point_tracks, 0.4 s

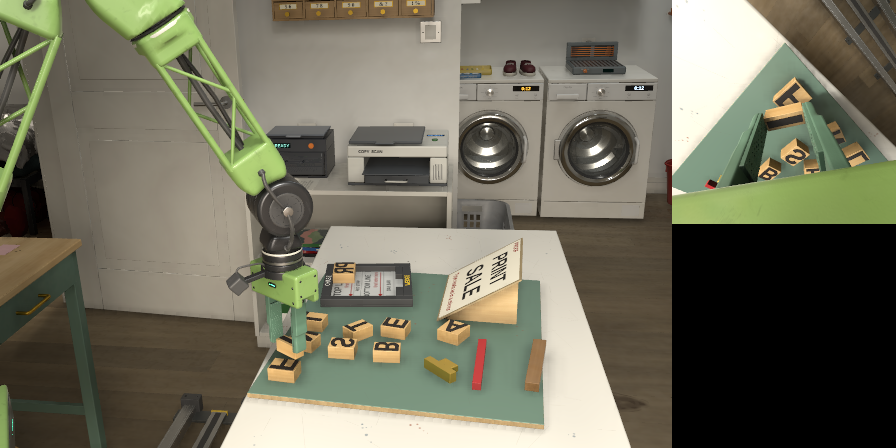R -78 196 1206, 4 95 32, -71 -20 68, 45. Base. Camera 651, -3 -94 -33
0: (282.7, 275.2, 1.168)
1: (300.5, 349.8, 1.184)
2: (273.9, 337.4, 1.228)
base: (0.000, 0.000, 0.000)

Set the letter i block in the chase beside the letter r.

0: (302.3, 251.0, 1.263)
1: (320.1, 318.5, 1.287)
2: (292.0, 311.3, 1.318)
